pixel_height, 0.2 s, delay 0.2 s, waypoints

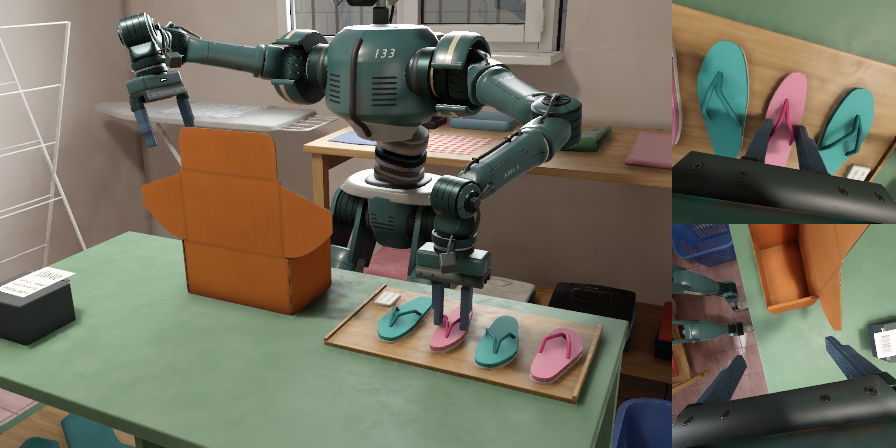R -336 281 1385, 25 96 -14, -47 0 -88, 110. L 174 529 1037, -1 100 0, -88 0 47, 33. Base. Camera 565, -1 33 95, 100 3 0

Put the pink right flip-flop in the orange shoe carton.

R145152265500500500431 L424262113500530500495 B499500500
